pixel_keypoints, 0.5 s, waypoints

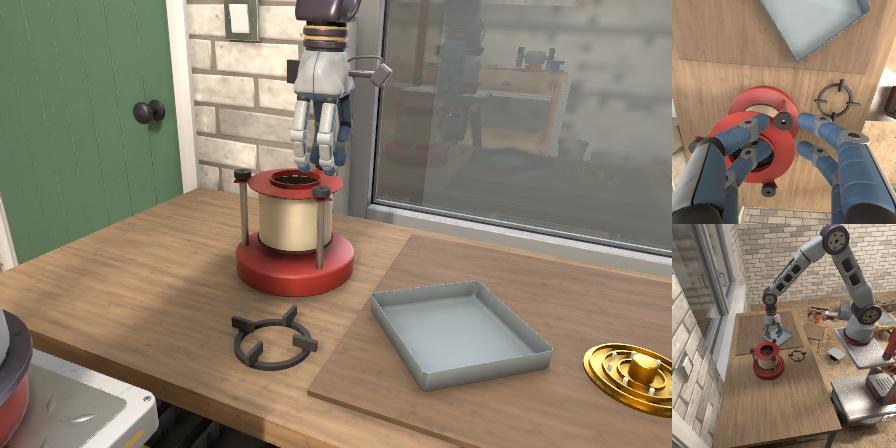R -20 -93 686, -4 92 39, -29 36 -89, 30, tips 19 -23 147, 18 22 147, -18 23 147, -18 -23 147. Camera 402, 4 -92 -39

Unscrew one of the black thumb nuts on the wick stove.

R488290508490411504481423513t500504500i500496500m500496500r500505500
